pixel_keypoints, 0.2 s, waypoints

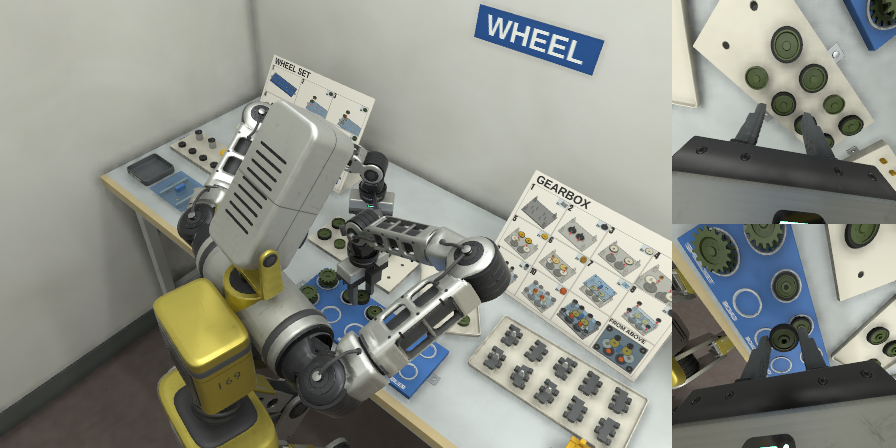R 58 160 1224, 0 73 68, 78 -43 46, 39. L 90 18 1421, 0 73 68, -99 -10 11, 49. Base. Camera 1045, 0 -73 -68

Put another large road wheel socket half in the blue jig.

R506550502503606509509601495 L535457500
